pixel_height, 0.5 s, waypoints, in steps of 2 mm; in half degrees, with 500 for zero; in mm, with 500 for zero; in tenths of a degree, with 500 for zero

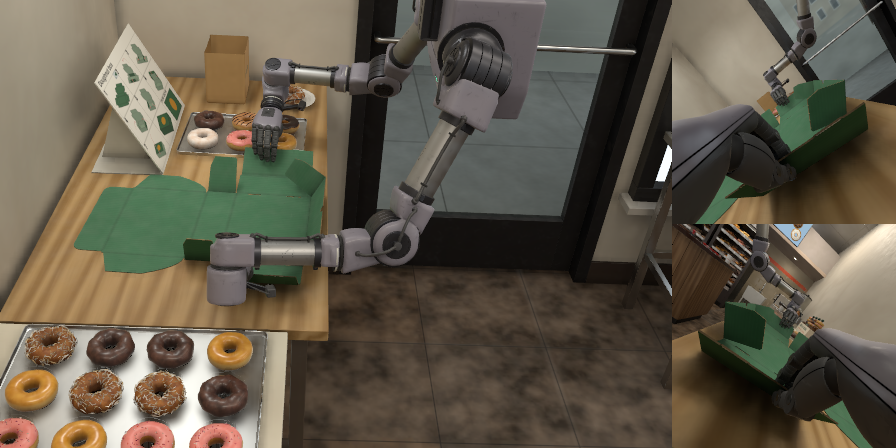R -120 1032 1797, -3 88 -47, -7 -47 -88, 0, tips 15 38 124, 21 52 125, 5 53 125, -11 51 122, -29 50 109. L -139 1027 1273, 0 88 47, 0 47 -88, 0, tips 15 -39 125, 21 -52 124, 5 -52 126, -11 -51 122, -29 -50 109. Base. Camera 1922, 3 57 82, 100 -5 0

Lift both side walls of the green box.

R269150463521500498500t501510496i500498499m500498499r500496498l500499499 L248254464478500499500t501488496i500502499m500504498r500503499l500502499 B500500500
